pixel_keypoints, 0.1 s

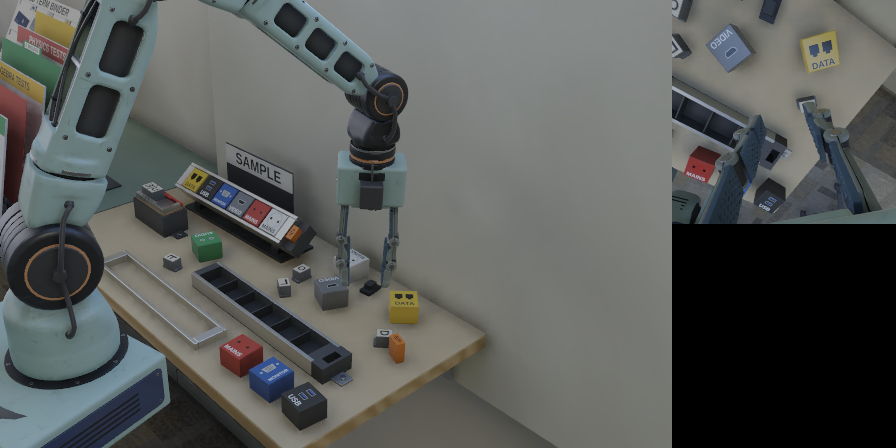R 45 70 1184, -3 88 47, 100 4 -1, 47. Base. Camera 744, 2 -88 -48

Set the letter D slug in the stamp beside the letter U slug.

R553499504525603505570606502
